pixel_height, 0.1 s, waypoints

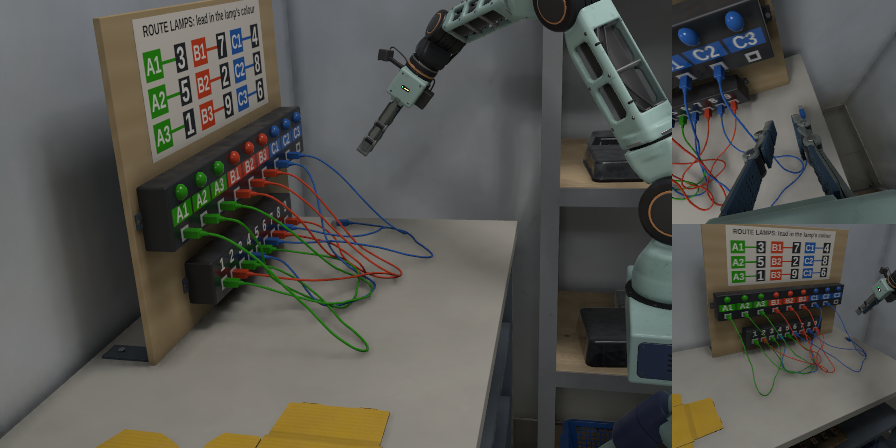R 44 369 1624, -59 79 17, 28 0 96, 27. Base. Camera 570, -2 32 95, 100 7 0

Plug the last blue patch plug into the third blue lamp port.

R366188086500498500500 B500500500
